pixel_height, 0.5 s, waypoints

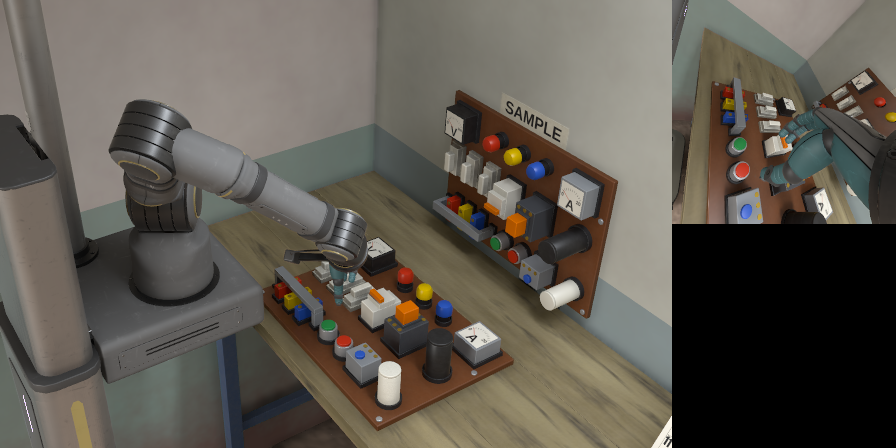R 14 919 1178, -3 100 3, 22 -3 98, 48, tips 13 9 105, 18 69 105, 4 70 105. Base. Camera 1081, 0 56 83, 100 0 0

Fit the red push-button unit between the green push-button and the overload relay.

done
